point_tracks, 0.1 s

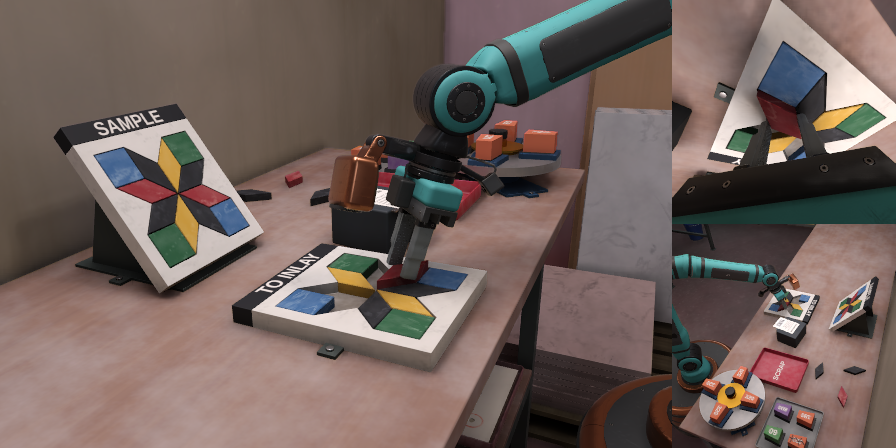R 90 53 800, -26 94 24, 30 31 -90, 37. Camera 367, -3 -94 -34
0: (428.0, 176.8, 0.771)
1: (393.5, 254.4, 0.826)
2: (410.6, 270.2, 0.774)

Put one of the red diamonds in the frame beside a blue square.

0: (428.0, 180.1, 0.773)
1: (394.9, 258.4, 0.824)
2: (409.2, 271.9, 0.780)
